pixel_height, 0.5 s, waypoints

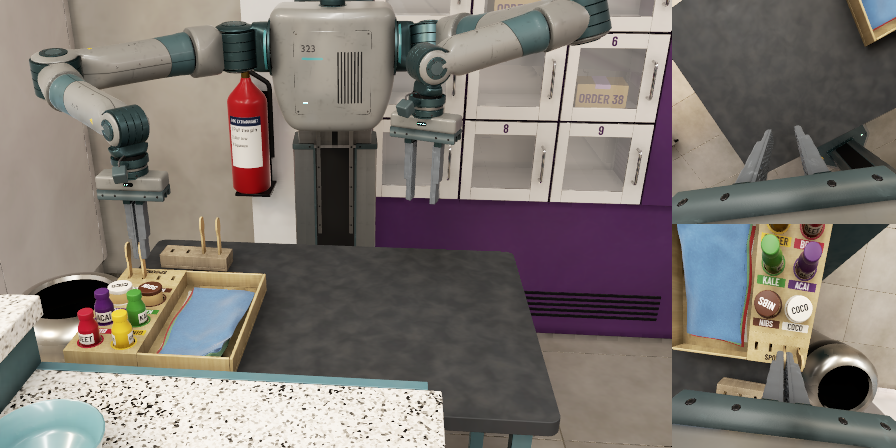R -393 633 1271, -1 100 0, -100 -1 9, 3. L 168 532 1311, -1 100 -1, -90 0 44, 38. Base. Camera 731, 0 41 91, 100 1 0

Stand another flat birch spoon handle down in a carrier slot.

R141252093500500500501 L421194199 B500500500
